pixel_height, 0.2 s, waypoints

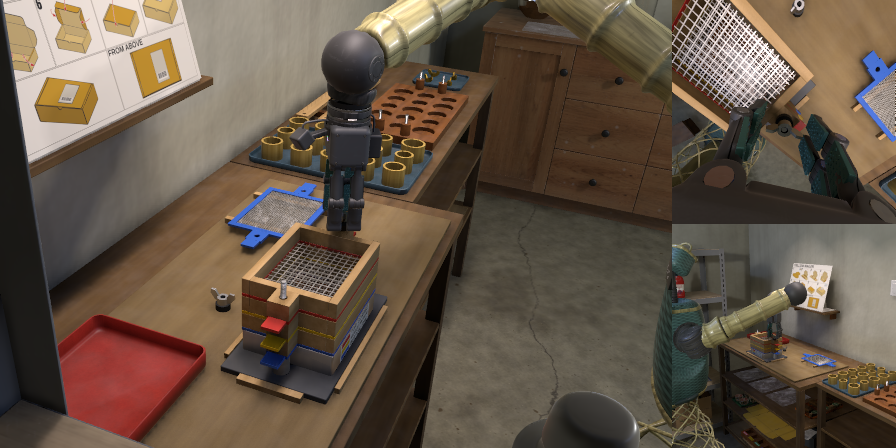R 40 499 964, 0 100 1, -10 -1 99, 54. Base. Camera 675, 3 48 88, 100 -6 0

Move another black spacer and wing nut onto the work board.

R340216164500500500500 B500500500
